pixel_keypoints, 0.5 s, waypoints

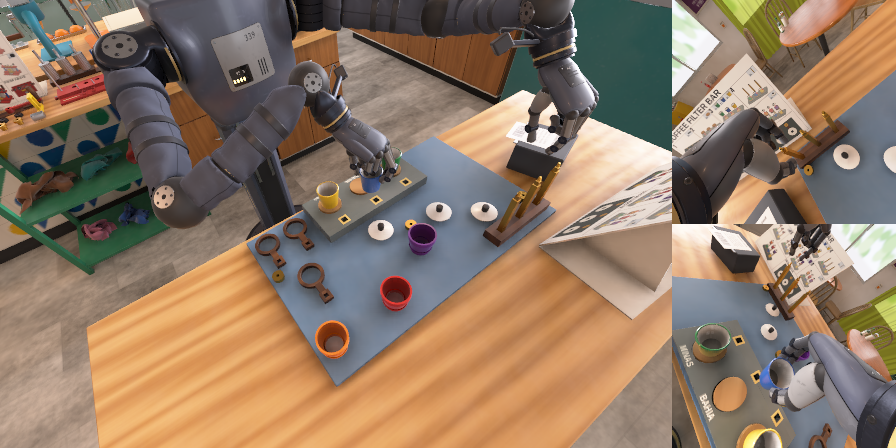R 76 -111 666, 11 63 77, 92 23 -32, 42, tips 15 18 124, 24 75 126, 6 75 125, -10 43 56, -22 42 50. L 390 -154 580, 10 62 78, -44 -67 59, 15, tips 15 -25 124, 16 -67 125, 6 -43 74, -10 -40 66, -21 -39 59. Base. Camera 589, -10 -62 -78

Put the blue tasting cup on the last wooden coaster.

R520347592513412576532416585t501511498i500494499m500495499r500500500l500500500 L761294494718380492734391499t500500501i500500500m500500501r500500501l500500501 B500500500
